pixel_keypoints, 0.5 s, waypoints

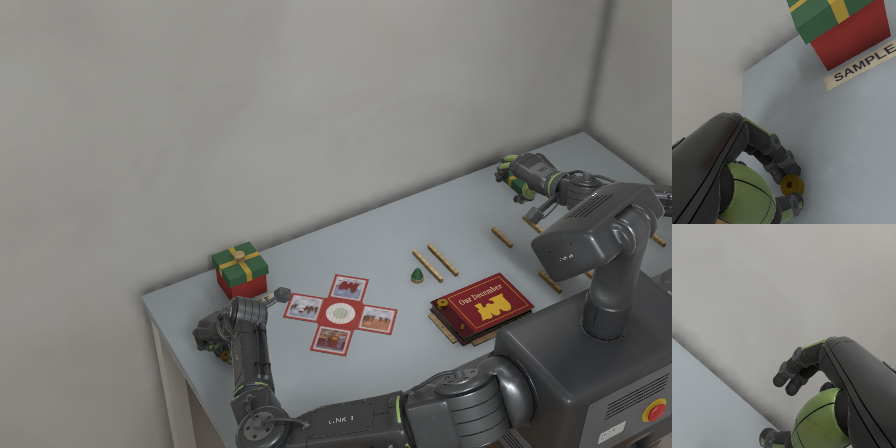R 369 -78 2046, -21 29 93, -52 -84 14, 40, tips 14 19 125, 24 75 125, 6 75 126, -10 40 66, -21 40 59. L -219 256 1927, 0 76 65, 67 48 -56, 13, tips 14 -30 125, 24 -58 126, 7 -59 125, -10 -40 61, -21 -40 55. Base. Camera 2250, 0 -77 -64

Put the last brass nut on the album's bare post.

R695415500679460500666428500t500500500i500500501m501500500r500500500l500500500 L385624497393690499387683495t503488497i498508497m500505498r500499497l500499497 B500500500
